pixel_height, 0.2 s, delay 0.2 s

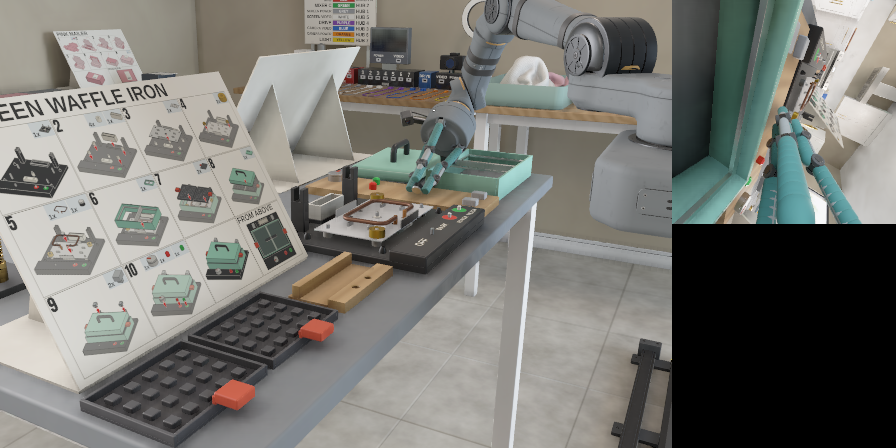R 157 313 1230, -43 46 -78, 65 -44 -62, 20. Base. Camera 355, 0 31 95, 100 0 0

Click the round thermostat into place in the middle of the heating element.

R418185036493499503495 B500500500
